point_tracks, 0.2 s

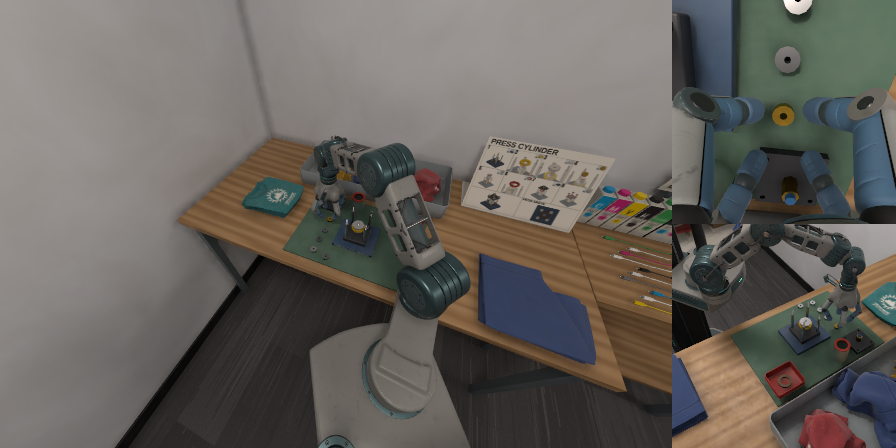R -26 -53 915, 0 65 76, -51 -66 56, 54, tips 0 -36 158, 36 0 157, 0 36 157, -36 0 158. Base. Camera 733, 0 -65 -76
0: (327.8, 187.4, 0.823)
1: (333.1, 215.7, 0.894)
2: (324.3, 204.5, 0.935)
3: (0.000, -0.036, 0.158)
4: (0.036, 0.000, 0.157)
5: (0.000, 0.036, 0.157)
6: (-0.036, 0.000, 0.158)
base: (0.000, 0.000, 0.000)

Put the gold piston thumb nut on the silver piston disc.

0: (328.0, 193.1, 0.843)
1: (333.1, 220.3, 0.914)
2: (324.5, 209.1, 0.955)
